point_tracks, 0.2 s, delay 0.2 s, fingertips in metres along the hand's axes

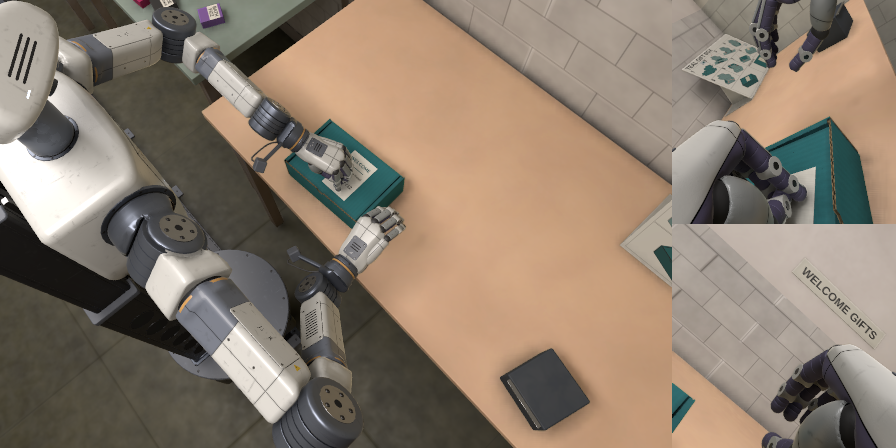R 106 -5 1057, 62 -28 73, 30 -78 -55, 17, tips 15 31 124, 21 63 125, 4 63 126, -13 63 121, -28 65 110. L 6 -96 1171, 36 47 80, -82 -24 51, 0, tips 14 -51 115, 25 -48 125, 4 -49 124, -13 -51 122, -27 -53 109. Camera 1933, -7 -38 -92
0: (351.5, 237.9, 0.969)
1: (381.8, 227.4, 1.067)
2: (388.1, 213.7, 1.046)
3 thumb: (0.015, 0.031, 0.124)
4 index: (0.021, 0.063, 0.125)
5 middle: (0.004, 0.063, 0.126)
6 ring: (-0.013, 0.063, 0.121)
7 little: (-0.028, 0.065, 0.110)
10: (318.0, 152.4, 1.074)
11: (334.2, 181.5, 1.176)
12: (341.2, 183.2, 1.166)
13 thumb: (0.014, -0.051, 0.115)
14 index: (0.025, -0.048, 0.125)
15 middle: (0.004, -0.049, 0.124)
16 ring: (-0.013, -0.051, 0.122)
17 little: (-0.027, -0.053, 0.109)

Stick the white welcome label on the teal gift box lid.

0: (351.7, 237.8, 0.969)
1: (378.6, 234.6, 1.079)
2: (391.8, 205.9, 1.035)
3 thumb: (0.015, 0.010, 0.124)
4 index: (0.021, 0.084, 0.125)
5 middle: (0.004, 0.083, 0.125)
6 ring: (-0.012, 0.083, 0.122)
7 little: (-0.028, 0.087, 0.109)
10: (317.5, 149.3, 1.064)
11: (324.8, 177.0, 1.178)
12: (349.6, 183.0, 1.143)
13 thumb: (0.010, -0.012, 0.121)
14 index: (0.028, -0.083, 0.129)
15 middle: (0.003, -0.082, 0.126)
16 ring: (-0.013, -0.078, 0.122)
17 little: (-0.028, -0.081, 0.110)
